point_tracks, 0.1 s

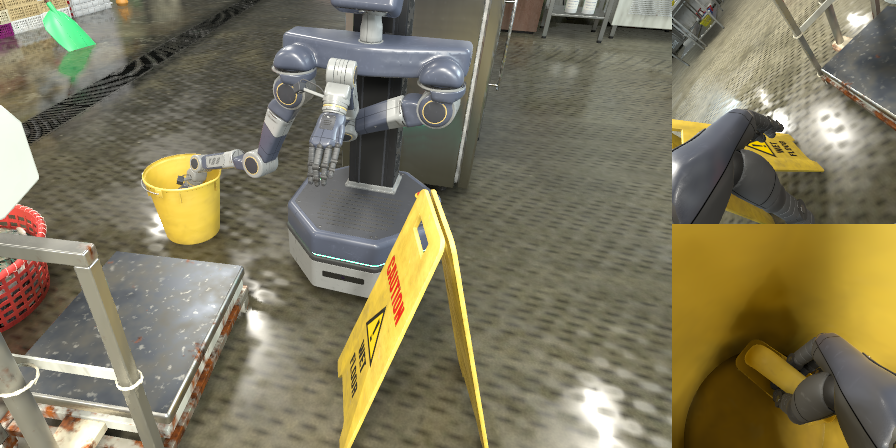R -594 -34 1870, 6 94 35, -93 -7 36, 0, tips 14 39 123, 23 49 124, 5 48 123, -12 47 122, -29 50 109. L -37 -137 1194, -1 82 57, 31 -54 78, 96, tips 15 12 123, 21 -106 124, 4 -106 125, -13 -107 122, -28 -104 102. Camera 1108, 1 -82 -57
0: (177.7, 184.7, 1.828)
1: (185.2, 214.4, 1.866)
2: (181.0, 214.1, 1.873)
3: (0.014, 0.039, 0.123)
4: (0.023, 0.049, 0.124)
5: (0.005, 0.048, 0.123)
6: (-0.012, 0.047, 0.122)
7: (-0.029, 0.050, 0.109)
10: (319.7, 122.8, 1.125)
11: (327.5, 157.9, 1.239)
12: (312.2, 178.9, 1.148)
13: (0.015, 0.012, 0.123)
14: (0.021, -0.106, 0.124)
15: (0.004, -0.106, 0.125)
16: (-0.013, -0.107, 0.122)
17: (-0.028, -0.104, 0.102)

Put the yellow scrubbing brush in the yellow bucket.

0: (177.7, 184.6, 1.828)
1: (185.2, 214.3, 1.866)
2: (181.0, 214.0, 1.873)
3: (0.013, 0.038, 0.122)
4: (0.024, 0.052, 0.124)
5: (0.005, 0.052, 0.123)
6: (-0.012, 0.051, 0.122)
7: (-0.029, 0.052, 0.109)
10: (319.8, 122.8, 1.125)
11: (327.6, 158.0, 1.239)
12: (312.2, 178.9, 1.148)
